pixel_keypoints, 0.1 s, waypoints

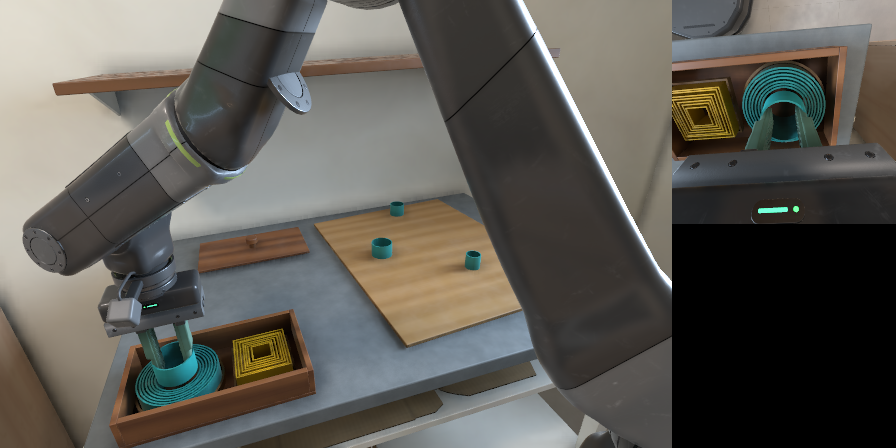R -222 185 517, 6 90 42, -95 17 -24, 27. Base. Camera 437, -5 -90 -42

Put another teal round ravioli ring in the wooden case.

R317596505359697506320711504 B500500500
